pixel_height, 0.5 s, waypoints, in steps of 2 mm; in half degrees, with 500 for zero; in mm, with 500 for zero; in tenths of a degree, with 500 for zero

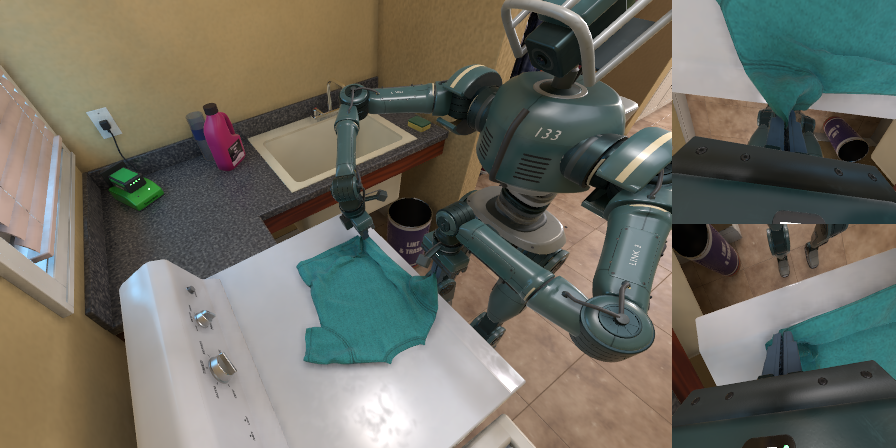R 33 701 635, 22 97 12, 45 1 -89, 2. L 210 689 462, -3 100 -3, -44 1 90, 3. Base. Camera 1686, -5 71 70, 100 8 0

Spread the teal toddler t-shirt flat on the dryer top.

R367232491495499509498 L443277486503498495502 B500500500
